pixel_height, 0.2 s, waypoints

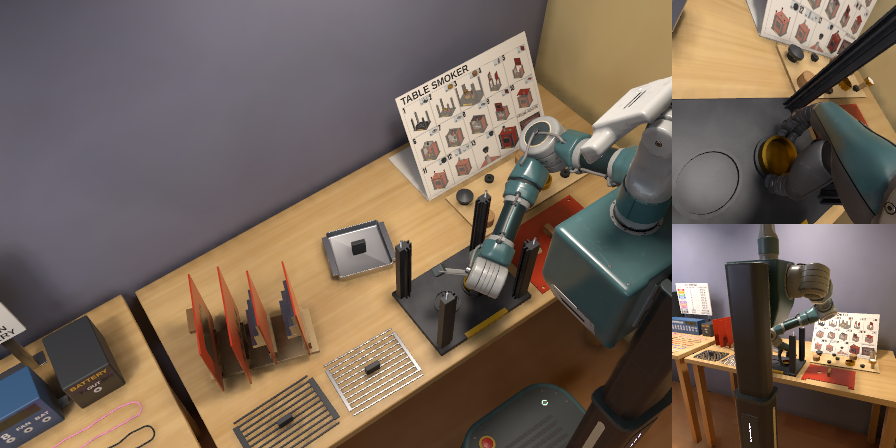R 212 1439 857, -1 100 2, 19 -2 98, 49, tips 15 13 124, 24 77 126, 6 78 126, -10 43 56, -22 42 51. Base. Camera 1477, -7 81 59, 100 9 0

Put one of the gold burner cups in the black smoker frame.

R474279040500500500509t500494500i500506500m500506500r500500500l501499500 B499500500
